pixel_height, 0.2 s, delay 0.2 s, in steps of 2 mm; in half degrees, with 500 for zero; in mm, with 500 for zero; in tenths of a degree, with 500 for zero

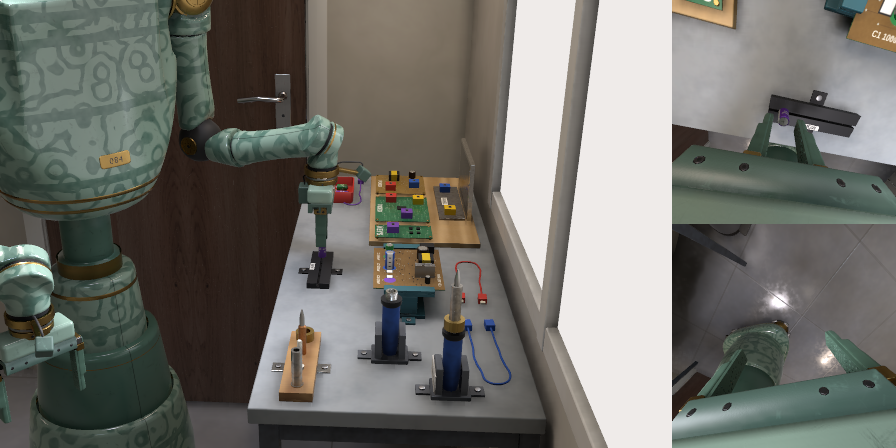R -450 703 1012, 0 100 0, -70 0 -71, 110. L -27 625 1462, 0 100 0, -5 0 -100, 31. Base. Camera 1501, 0 38 93, 100 0 0

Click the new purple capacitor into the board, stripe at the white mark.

R042396399 L321245427500500500500 B500500500
